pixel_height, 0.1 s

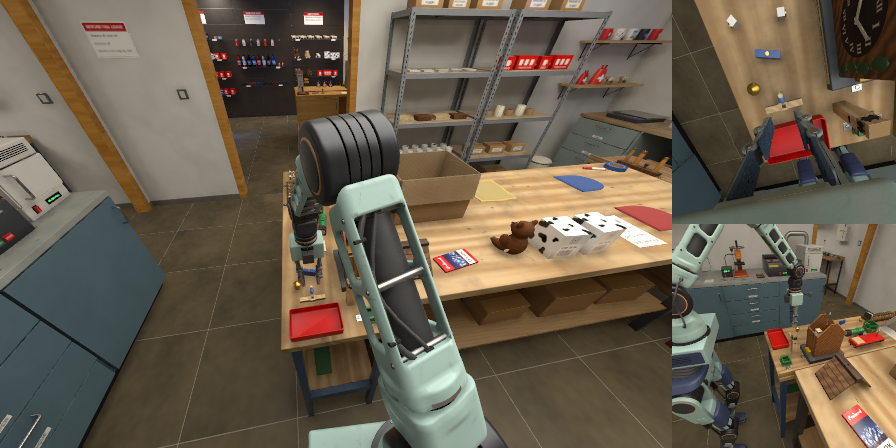R -85 621 490, 0 100 0, 98 0 17, 38. Base. Camera 739, 0 62 78, 100 0 0

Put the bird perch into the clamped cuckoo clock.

R310283091500500500500 B500500500
